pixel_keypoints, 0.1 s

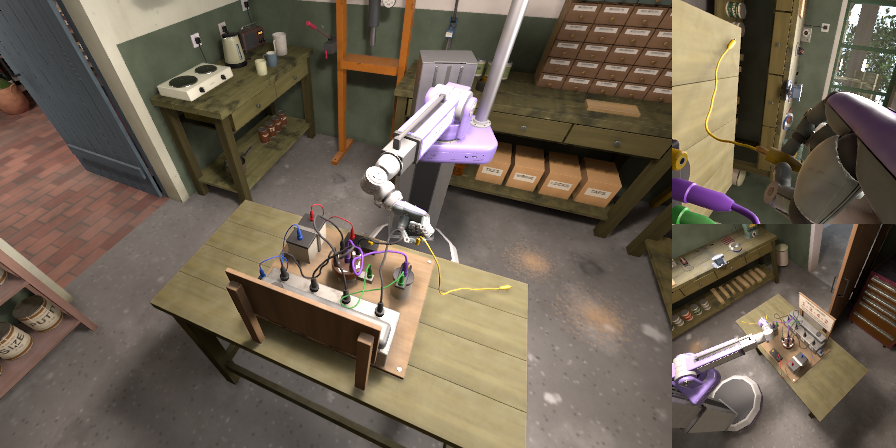R 241 59 907, 8 98 -16, 99 -9 -5, 0, tips 18 36 104, 19 59 104, 7 33 70, -7 29 64, -17 31 57. Base. Camera 1762, -2 -69 -72

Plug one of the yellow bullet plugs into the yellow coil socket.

R570470512573528492579526494t500501499i501496498m500500501r499500500l501500502 B500500500
